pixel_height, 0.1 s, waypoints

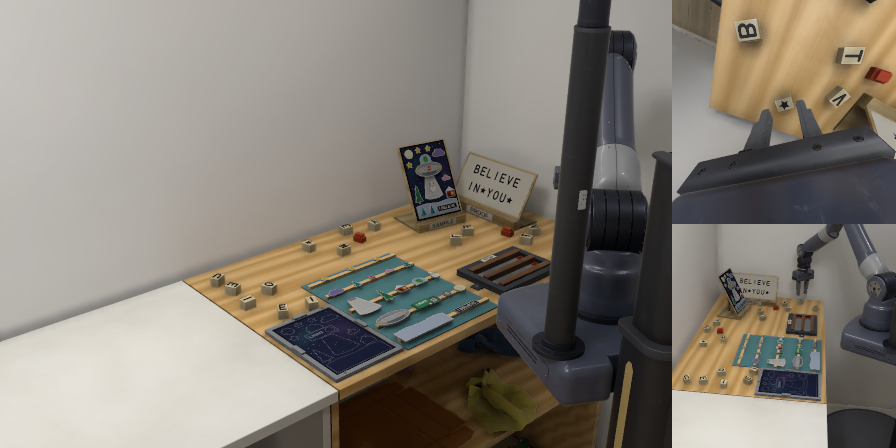R 582 775 1855, -1 100 -1, -98 -1 19, 37. Base. Camera 844, -1 39 92, 100 1 0

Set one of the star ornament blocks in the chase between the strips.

R572218058501504500500 B500500500
